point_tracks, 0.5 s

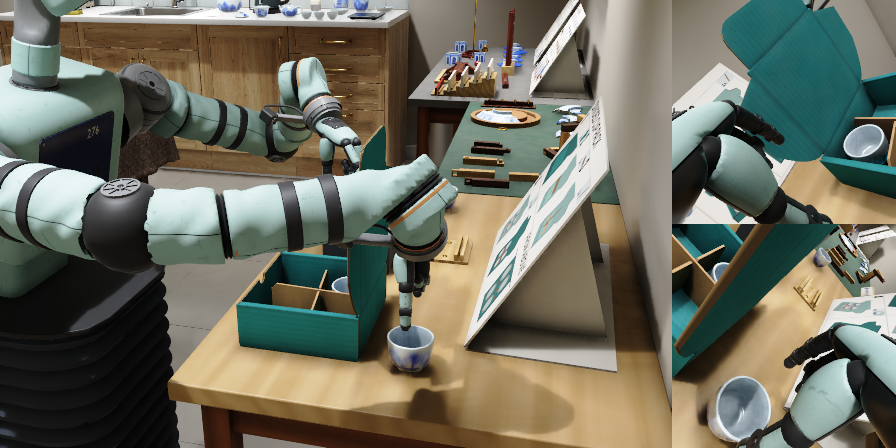R 94 100 907, 1 93 37, 27 -36 89, 49, tips 13 -3 105, 13 82 105, 5 37 62. L 14 -57 1127, 11 99 6, -61 2 79, 50, tips 13 3 105, 13 -81 105, 5 -36 62. Base. Camera 521, -1 -93 -37
0: (414.0, 213.2, 0.862)
1: (405.8, 316.8, 0.876)
2: (415.6, 291.1, 0.938)
3: (0.013, -0.003, 0.105)
4: (0.013, 0.082, 0.105)
5: (0.005, 0.037, 0.062)
10: (336.1, 108.1, 1.120)
11: (330.7, 187.5, 1.154)
12: (358.8, 184.7, 1.099)
13: (0.013, 0.003, 0.105)
14: (0.013, -0.081, 0.105)
15: (0.005, -0.036, 0.062)
base: (0.000, 0.000, 0.000)

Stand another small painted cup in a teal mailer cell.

0: (414.1, 212.9, 0.862)
1: (406.0, 316.5, 0.876)
2: (415.8, 290.8, 0.938)
10: (335.7, 85.7, 1.212)
11: (337.9, 161.4, 1.223)
12: (367.1, 148.8, 1.174)
